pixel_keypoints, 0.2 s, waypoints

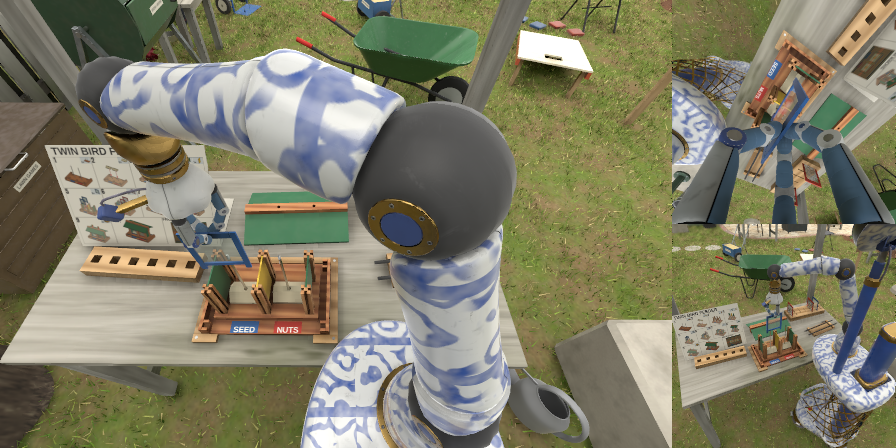R -221 15 521, 1 59 81, -4 -81 59, 0, tips 0 -11 146, 6 4 145, -5 4 145. Base. Head 0 54. Camera 1593, 0 -59 -81

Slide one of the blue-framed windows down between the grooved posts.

R345474564370546548374527555t500516491i482489487m519488486 B500500500 E500500
